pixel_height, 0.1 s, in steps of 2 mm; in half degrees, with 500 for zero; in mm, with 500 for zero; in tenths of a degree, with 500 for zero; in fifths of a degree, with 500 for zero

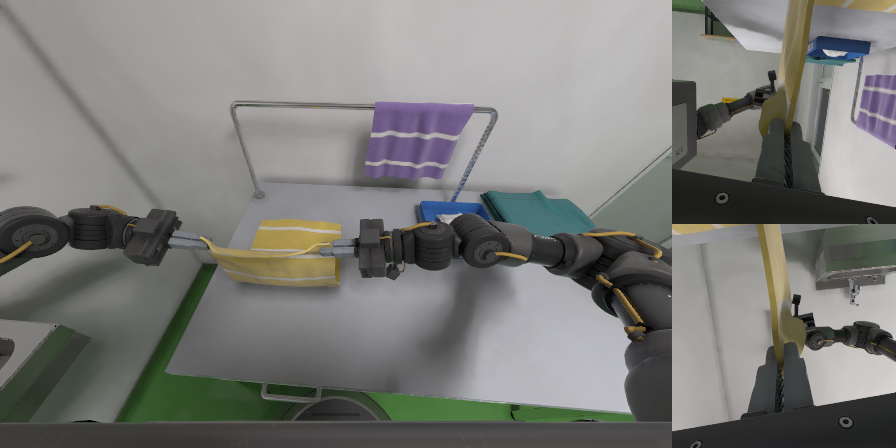R -20 383 283, -97 22 11, -8 14 -99, 3. L -285 383 300, 98 21 -2, 5 -14 99, 3. Base. Head 0 47. Camera 1405, 0 73 68, 100 0 0

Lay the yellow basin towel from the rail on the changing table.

R324265498500498499497 L203258498500502502497 B500500500 E499500
